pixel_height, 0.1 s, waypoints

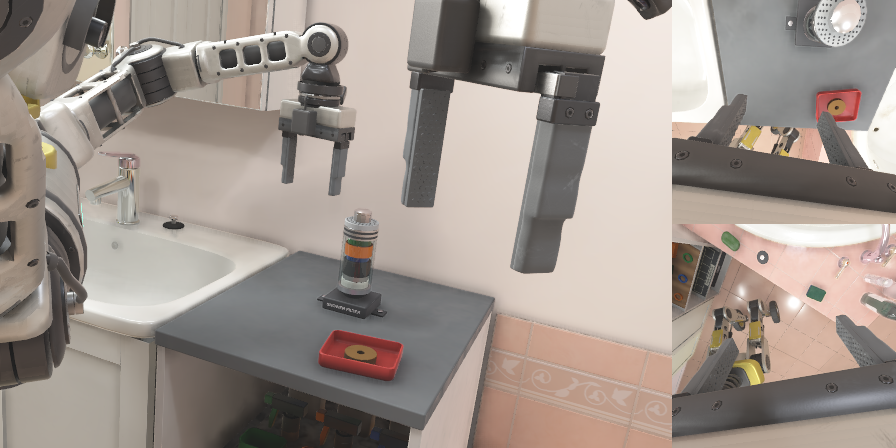R 86 89 368, 0 100 0, 36 0 -93, 110. L -16 224 1030, 0 100 0, 84 0 -55, 80. Base. Camera 453, 3 27 96, 99 -11 0

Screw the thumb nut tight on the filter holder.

done
